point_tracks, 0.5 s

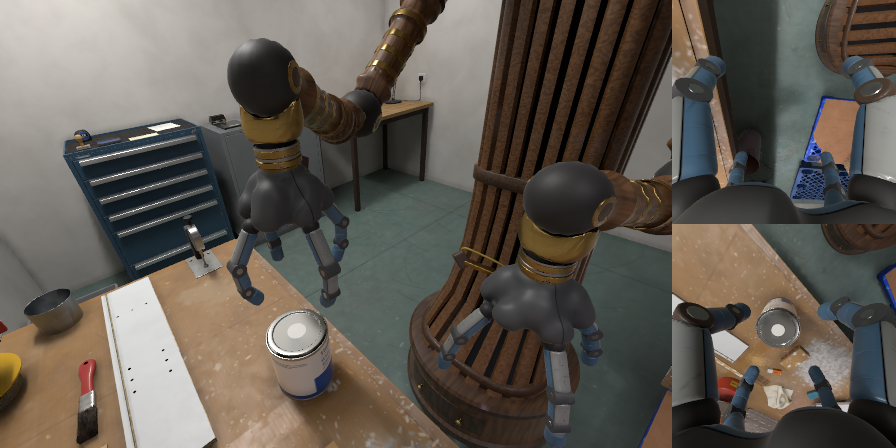R -59 77 492, 8 86 50, 61 35 -71, 128, tips 0 -74 179, 74 0 179, 0 74 179, -74 0 179. L 285 213 485, 10 86 51, 4 -51 86, 195, tips 0 110 179, 110 0 179, 0 -110 179, -110 0 179. Camera 537, -9 -86 -50
0: (286.3, 204.3, 0.432)
1: (276.3, 251.8, 0.545)
2: (325.2, 294.9, 0.439)
3: (0.000, -0.074, 0.179)
4: (0.074, 0.000, 0.179)
5: (0.000, 0.074, 0.179)
6: (-0.074, 0.000, 0.179)
10: (531.8, 302.3, 0.424)
11: (488.3, 306.3, 0.577)
12: (553.2, 431.6, 0.392)
13: (0.000, 0.110, 0.179)
14: (0.110, 0.000, 0.179)
15: (0.000, -0.110, 0.179)
16: (-0.110, 0.000, 0.179)

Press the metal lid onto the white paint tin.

0: (292.8, 188.4, 0.437)
1: (282.0, 238.2, 0.550)
2: (332.0, 277.9, 0.444)
4: (0.075, 0.000, 0.179)
5: (0.000, 0.075, 0.179)
6: (-0.075, 0.000, 0.179)
10: (531.6, 302.3, 0.424)
11: (488.3, 306.3, 0.577)
12: (553.1, 431.6, 0.392)
